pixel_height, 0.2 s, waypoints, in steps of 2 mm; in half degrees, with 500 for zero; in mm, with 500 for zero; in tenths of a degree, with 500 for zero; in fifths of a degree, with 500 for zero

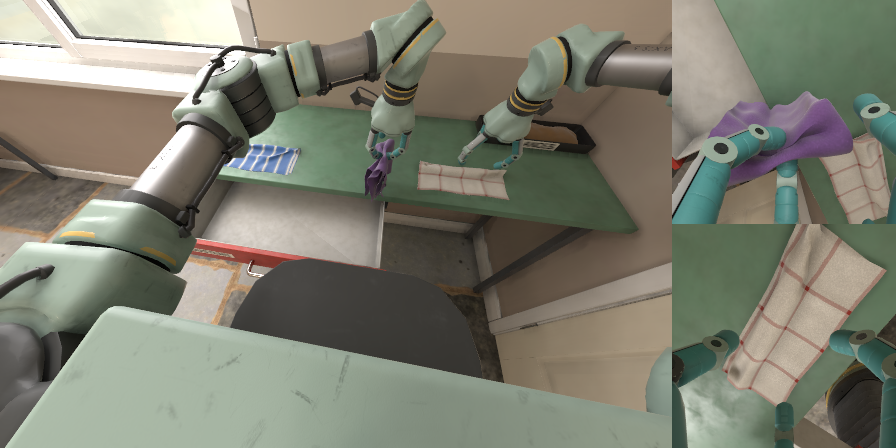R 383 394 483, 4 98 20, -17 21 -96, 84, tips 0 -49 147, 43 25 147, -43 25 147. L 117 366 452, 0 99 13, 6 -13 99, 43, tips 0 70 146, 9 -2 145, -10 -2 145. Base. Head 10 56. Camera 1243, 0 83 55, 100 0 0

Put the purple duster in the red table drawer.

R480154425500500500501t500500500i500500500m500500500 L395169436500506500485i492501496m509502496 B500500500
